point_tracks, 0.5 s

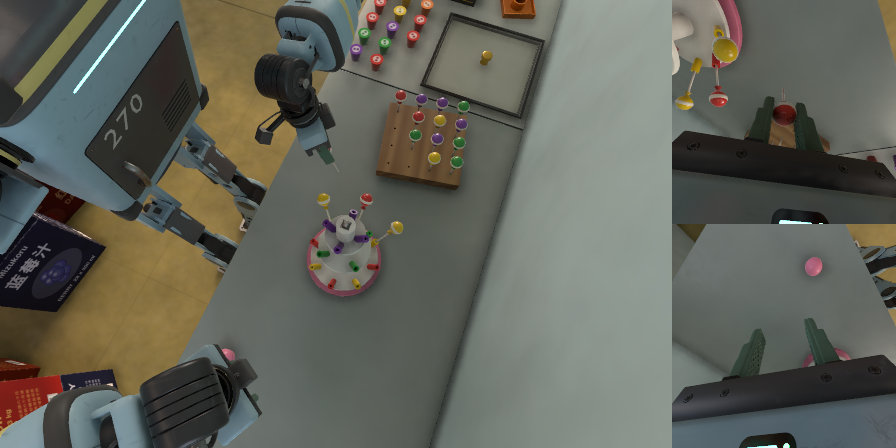R -149 247 552, 0 32 95, -62 -74 26, 50. L -21 -152 756, 31 39 87, -24 -85 47, 25. Base. Camera 1609, -1 -32 -95
0: (213.2, 392.5, 0.439)
1: (251.2, 402.6, 0.543)
2: (226.1, 363.7, 0.561)
10: (303.6, 113.9, 0.652)
11: (322.8, 143.3, 0.767)
12: (327.8, 159.4, 0.745)
base: (0.000, 0.000, 0.000)

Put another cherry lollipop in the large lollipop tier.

0: (213.0, 392.7, 0.438)
1: (251.2, 402.7, 0.543)
2: (226.1, 363.8, 0.561)
10: (251.9, 162.4, 0.635)
11: (289.4, 188.7, 0.738)
12: (289.9, 204.1, 0.717)
